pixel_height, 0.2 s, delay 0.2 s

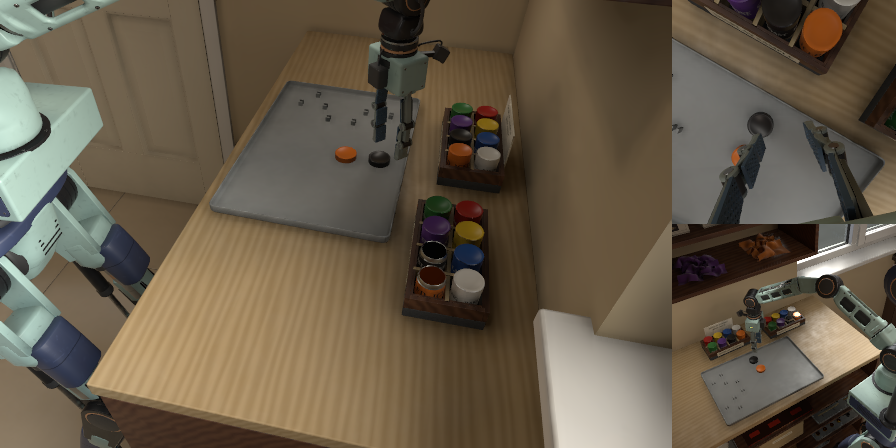R 121 552 823, 2 100 0, 53 -1 -85, 58. Base. Camera 637, 2 69 73, 100 -3 0

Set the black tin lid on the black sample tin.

R381136063499500502500 B500500500
